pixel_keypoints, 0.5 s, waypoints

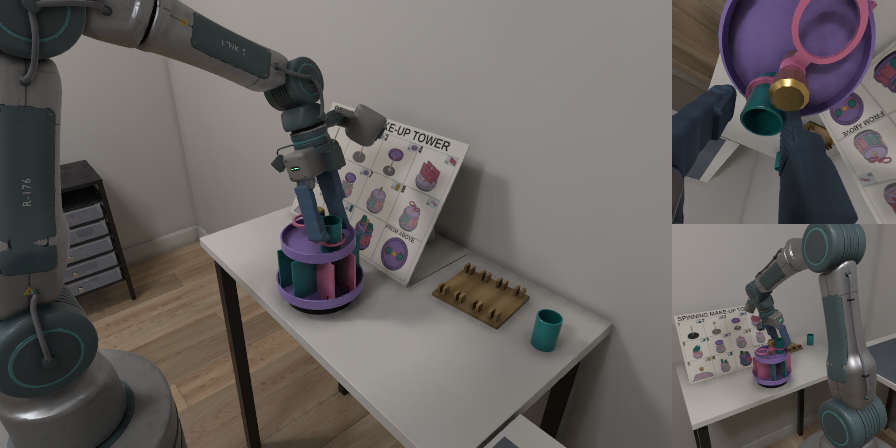R 5 -1 829, 30 91 30, 55 -42 72, 50. Base. Camera 1370, -2 -87 -49

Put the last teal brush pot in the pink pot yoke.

R482402501492509501513485501 B500500500
